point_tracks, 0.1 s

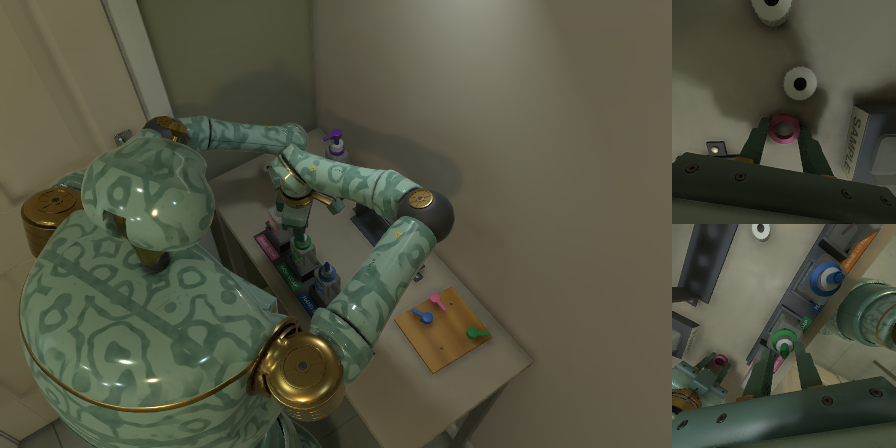R -75 13 1255, 0 57 82, -18 81 -56, 28. L -106 -71 1502, 0 57 82, 94 -28 19, 38. Base. Camera 2025, -1 -57 -82
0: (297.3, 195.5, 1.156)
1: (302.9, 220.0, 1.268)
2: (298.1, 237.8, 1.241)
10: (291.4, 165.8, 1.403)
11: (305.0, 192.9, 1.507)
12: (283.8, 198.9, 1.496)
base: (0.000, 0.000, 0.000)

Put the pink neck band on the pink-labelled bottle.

0: (309.2, 187.3, 1.136)
1: (313.8, 212.9, 1.248)
2: (309.2, 230.9, 1.222)
10: (290.6, 161.8, 1.387)
11: (303.6, 189.6, 1.491)
12: (284.0, 195.1, 1.481)
